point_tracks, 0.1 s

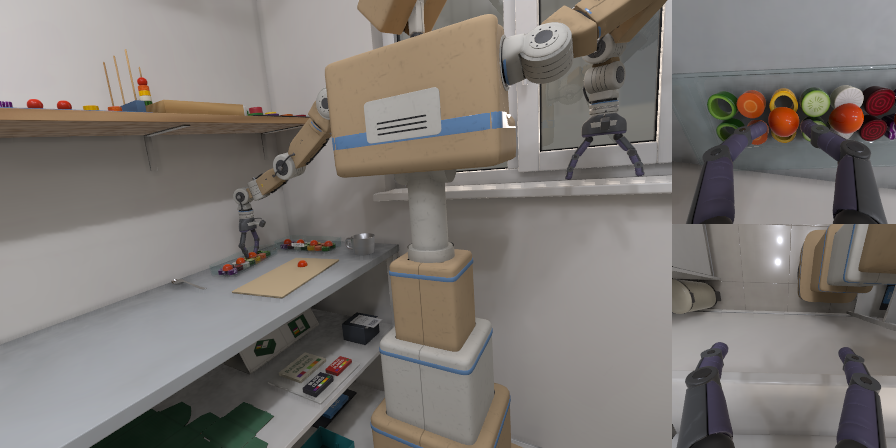R 696 -134 929, 11 98 18, -80 -1 59, 126, tips 0 -74 146, 0 74 147. L -351 117 1466, 7 98 20, -38 21 -90, 39, tips 0 28 146, 0 -28 147. Base. Camera 381, -12 -98 -18
0: (602.4, 124.5, 0.907)
1: (638.1, 169.6, 0.885)
2: (568.1, 173.5, 0.972)
3: (0.000, -0.074, 0.146)
4: (0.000, 0.074, 0.147)
10: (246.5, 223.0, 1.442)
11: (245.6, 253.5, 1.439)
12: (254.1, 249.4, 1.493)
13: (0.000, 0.028, 0.146)
14: (0.000, -0.028, 0.147)
base: (0.000, 0.000, 0.000)

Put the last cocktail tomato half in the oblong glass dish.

10: (245.7, 218.6, 1.438)
11: (244.8, 249.2, 1.435)
12: (253.3, 245.3, 1.489)
